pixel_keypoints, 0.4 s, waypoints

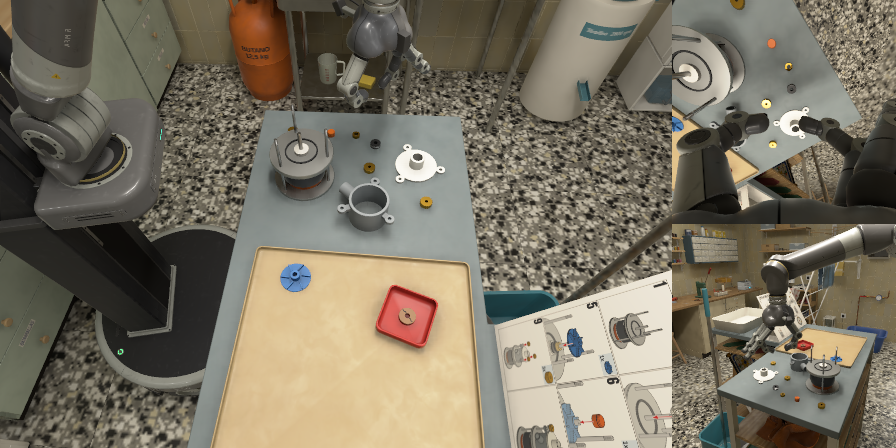R 73 -261 801, 1 53 84, 73 -58 36, 36, tips 0 -31 158, 30 124 157, 0 29 160, -30 122 159. Camera 1563, -2 -53 -85

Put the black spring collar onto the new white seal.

R543298643531373627549352626t500500500i500500500m500500500r500503497
